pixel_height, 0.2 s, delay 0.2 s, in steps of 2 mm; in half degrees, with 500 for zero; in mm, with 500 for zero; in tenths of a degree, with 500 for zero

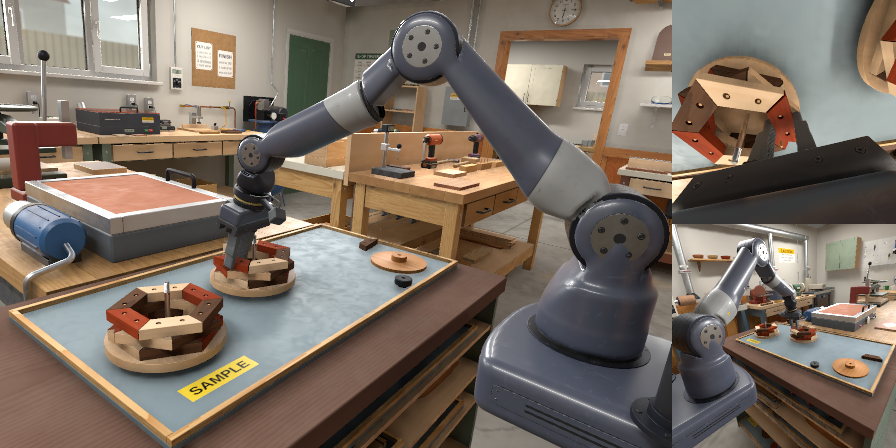R -176 323 853, -22 97 10, -46 -1 -89, 27. Base. Camera 1286, 2 27 96, 100 -7 0

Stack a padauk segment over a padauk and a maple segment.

R235258481499500500515 B500500500
